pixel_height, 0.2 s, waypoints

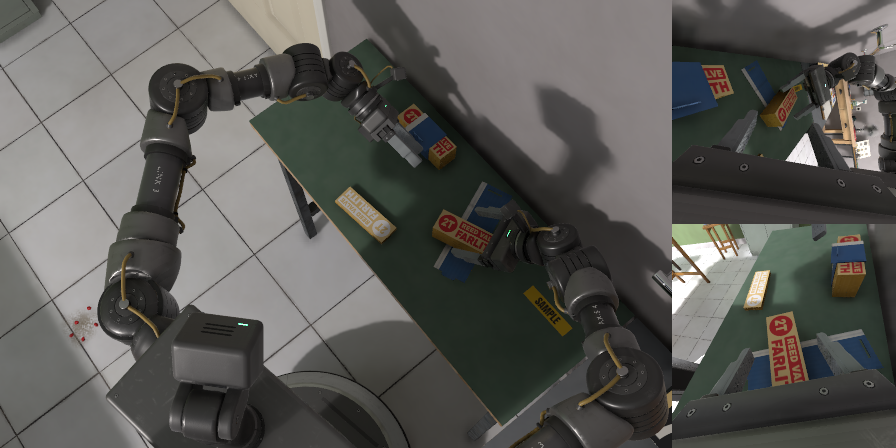R 149 1335 488, -67 62 41, 52 0 85, 88. L 45 1259 627, 67 46 -58, -7 -74 -67, 72. Base. Camera 1400, -8 93 36, 100 9 0

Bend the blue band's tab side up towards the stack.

R468229095490514498500 L419166121522509488500 B500500500
